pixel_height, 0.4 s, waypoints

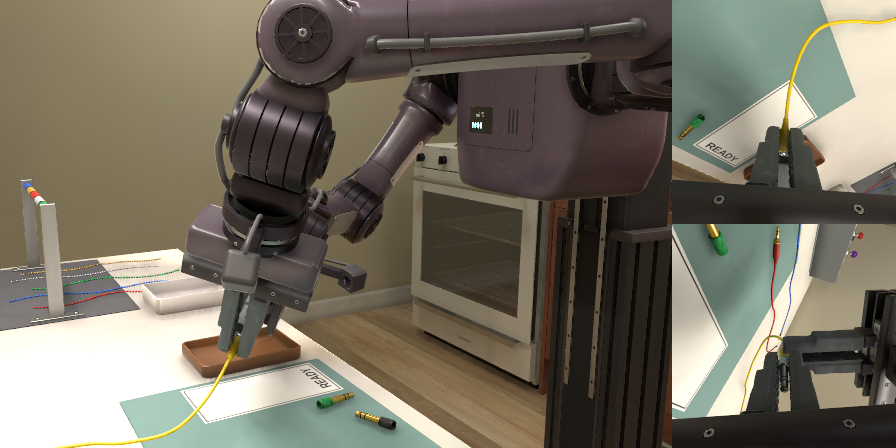R -88 221 608, -18 28 -94, 31 -90 -32, 8. L -91 219 577, -24 90 36, -95 -29 10, 8. Camera 298, 0 19 98, 100 0 0

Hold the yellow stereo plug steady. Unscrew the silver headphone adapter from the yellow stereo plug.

R244328077520470603492 L237339078500500500492
